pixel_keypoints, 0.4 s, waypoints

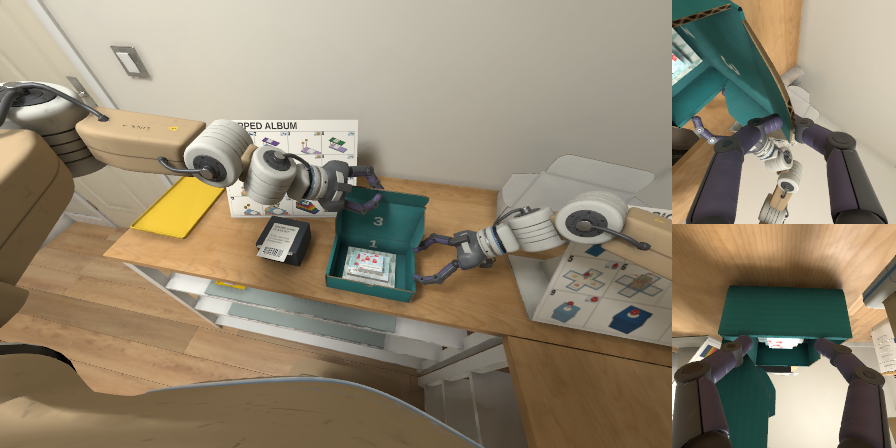R 206 96 559, -67 37 65, -20 75 -63, 65, tips 0 -41 146, 0 40 147. L 89 -67 480, 81 2 59, 14 -98 -16, 0, tips 0 7 145, 0 -8 146. Base. Head 12 50. Camera 573, 0 -64 -77

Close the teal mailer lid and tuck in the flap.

R629539513579537516580584509t500497500i500500501 L492485528538470513536483521t500480489i500529483 B500500500
